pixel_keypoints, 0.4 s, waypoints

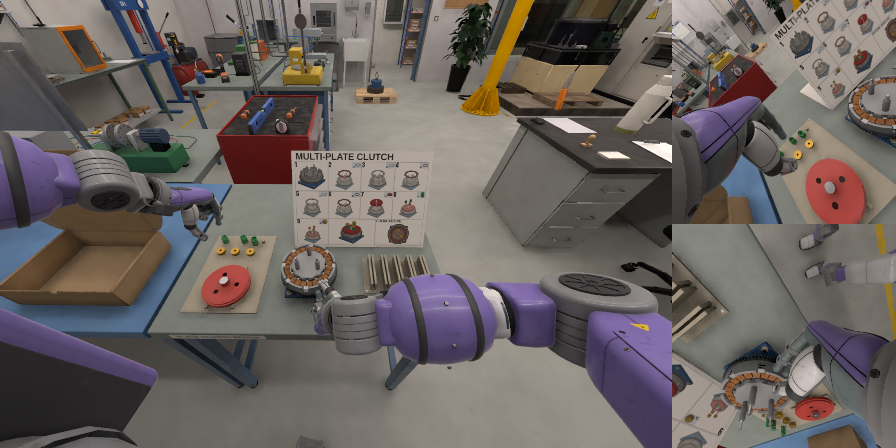R -33 164 536, -38 -38 85, -3 92 40, 14, tips 14 23 124, 24 50 125, 7 52 125, -10 43 56. L -298 10 534, 0 71 70, -28 67 -69, 22, tips 15 -21 125, 15 -72 125, 6 -43 74, -10 -40 66. Base. Head 14 45. Camera 1437, 0 -71 -70

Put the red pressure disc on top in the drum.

R581633421t500500500i500500501m500500500r500500500 L372522585377577575387553579t500500500i499500500m500499500r500500500 B500500500
